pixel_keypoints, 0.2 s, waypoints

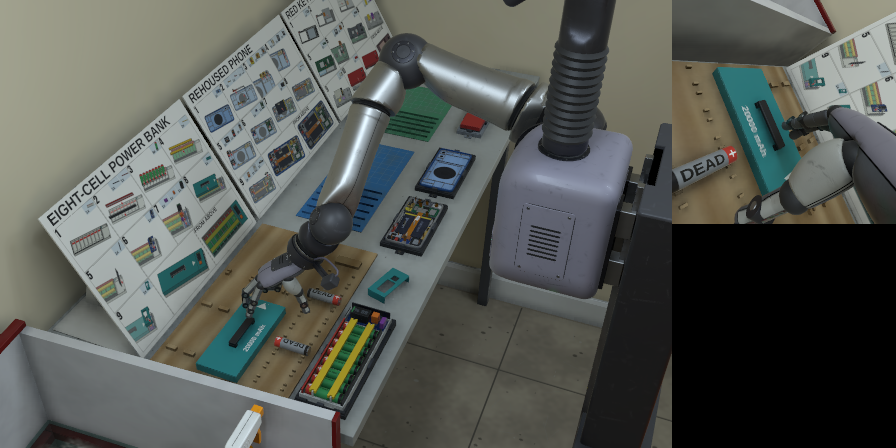R -101 147 1455, 2 79 61, -100 2 1, 81, tips 13 -9 103, 20 88 105, 5 89 105, -8 34 55. Base. Camera 1065, -1 -79 -61

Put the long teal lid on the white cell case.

R405555496437645486385624506t500499500i500500500m500500500r500500499
